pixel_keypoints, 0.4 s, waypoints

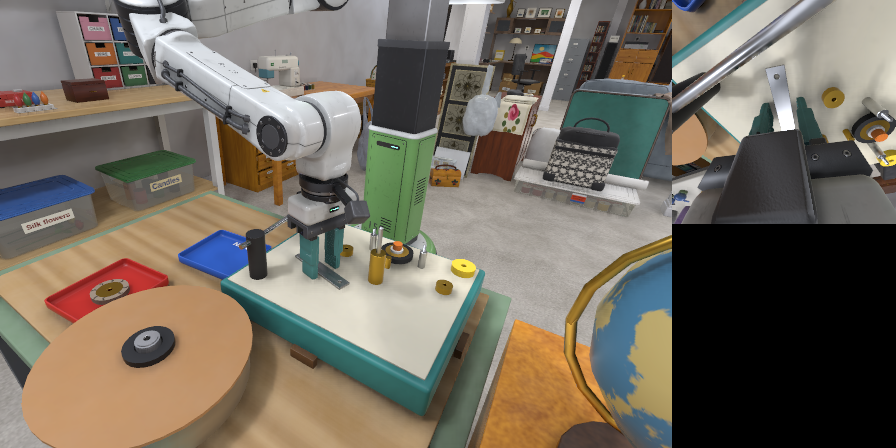R -24 64 567, -4 88 47, 75 -29 60, 36. Base. Camera 1208, 4 -88 -47

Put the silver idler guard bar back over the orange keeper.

R485456501480561519489555482 B500500500
